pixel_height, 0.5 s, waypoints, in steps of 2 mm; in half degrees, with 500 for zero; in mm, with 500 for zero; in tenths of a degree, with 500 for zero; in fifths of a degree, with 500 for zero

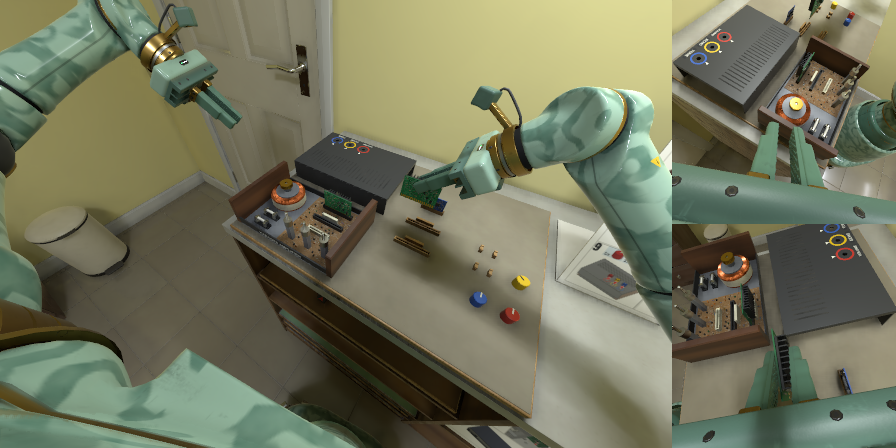R 163 277 337, -58 71 39, 56 0 83, 13. L -211 216 465, 68 71 -17, -24 0 -97, 14. Base. Head 24 49. Camera 1265, 0 76 65, 100 0 0

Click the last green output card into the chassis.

R343181495500500500487 L231118525 B500500500
